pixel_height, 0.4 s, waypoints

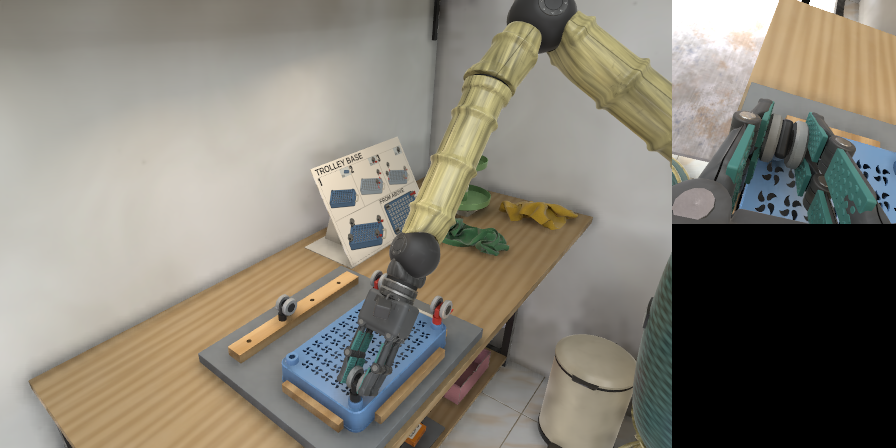R 30 576 574, -43 76 -48, -75 0 66, 31. Camera 691, -1 44 90, 100 2 0

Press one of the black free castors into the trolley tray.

R360376118501500500490
